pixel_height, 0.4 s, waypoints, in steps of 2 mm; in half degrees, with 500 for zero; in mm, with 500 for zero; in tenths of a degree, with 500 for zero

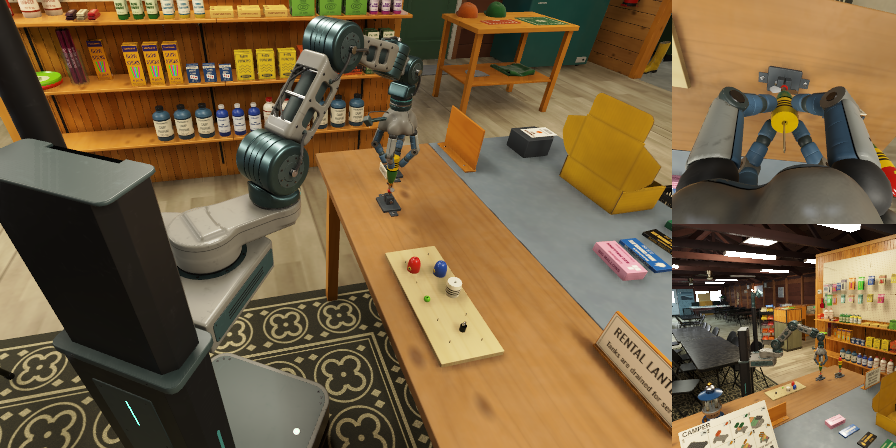R 183 562 1060, 0 100 0, 38 0 92, 32, tips 0 -25 157, 26 0 157, 0 26 157, -25 0 157. Base. Camera 1505, 1 60 80, 100 -2 0

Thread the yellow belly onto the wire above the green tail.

R395142499500500500514t500493500i506500500m500506500r492500500
